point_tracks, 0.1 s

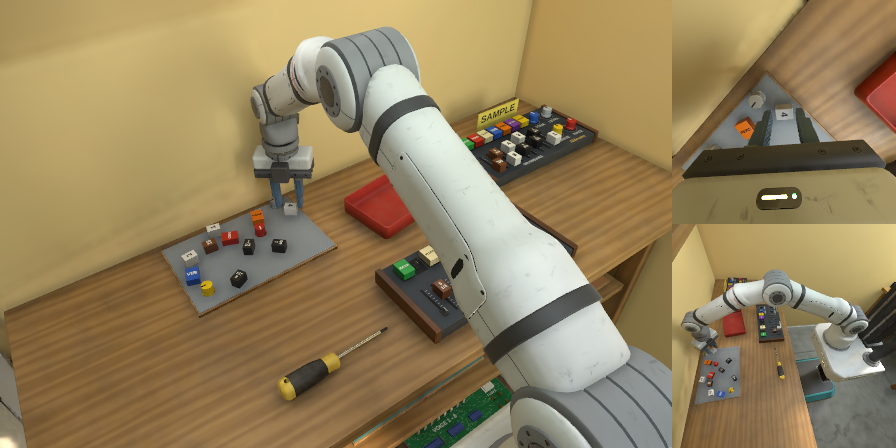R -96 -48 1047, 6 75 66, 99 2 -11, 33. Base. Camera 1541, -6 -75 -66
0: (281.1, 150.4, 0.967)
1: (275.7, 199.3, 1.050)
2: (301.2, 199.8, 1.044)
base: (0.000, 0.000, 0.000)

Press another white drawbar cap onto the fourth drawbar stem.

0: (281.8, 156.2, 0.976)
1: (276.4, 204.2, 1.058)
2: (301.7, 204.8, 1.052)
